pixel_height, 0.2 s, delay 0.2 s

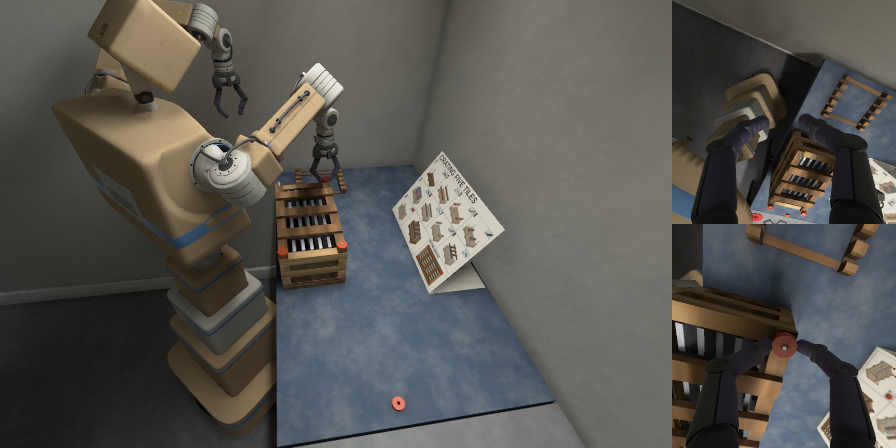R -27 649 960, -1 100 0, 92 1 39, 25, tips 0 -20 145, 0 21 146. L -369 471 1111, 0 100 0, 84 0 54, 34, tips 0 26 146, 0 -25 146. Base. Camera 821, 1 68 74, 100 -2 0

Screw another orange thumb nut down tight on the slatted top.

R324177172500552500483t500527487i500461479 L232112350t500500500i500501500 B500500500
